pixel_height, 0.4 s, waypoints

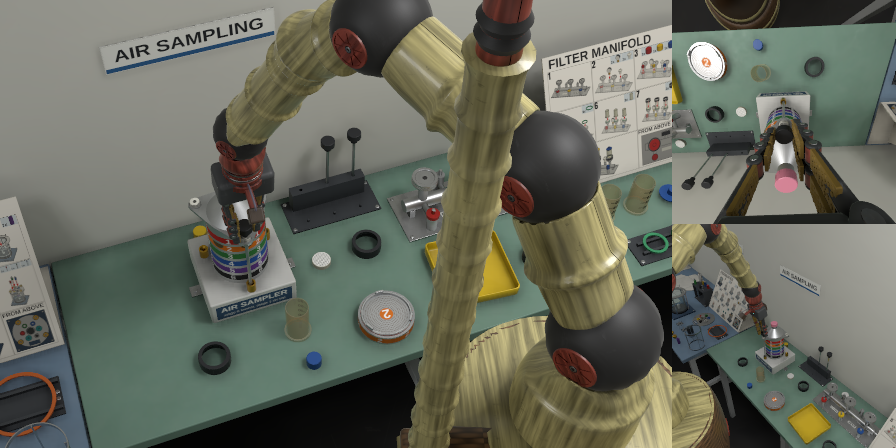R -150 1241 985, -6 98 16, -94 0 -35, 26. Base. Camera 1500, 0 78 62, 100 -1 0

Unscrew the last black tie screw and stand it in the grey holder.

R237166406500500500492 B500500500
